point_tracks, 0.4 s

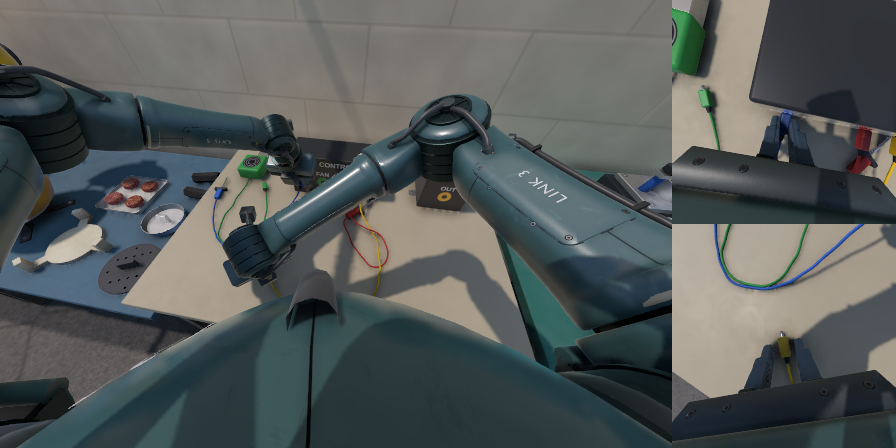R -166 97 512, -23 28 93, 85 -42 33, 30. L -99 -120 636, 8 24 97, 98 14 -11, 13. Base. Head -4 52. Camera 488, 0 -62 -79
0: (257.1, 258.5, 0.400)
1: (251.7, 270.9, 0.504)
2: (272.4, 260.4, 0.521)
10: (288.6, 158.9, 0.520)
11: (305.9, 181.4, 0.634)
12: (294.7, 180.0, 0.638)
base: (0.000, 0.000, 0.000)
head: (-0.074, 0.904)

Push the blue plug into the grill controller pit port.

0: (258.3, 260.7, 0.407)
1: (252.7, 272.4, 0.510)
2: (273.2, 262.1, 0.527)
10: (288.7, 159.1, 0.519)
11: (303.7, 181.3, 0.634)
12: (296.9, 180.5, 0.637)
base: (-0.001, 0.000, 0.001)
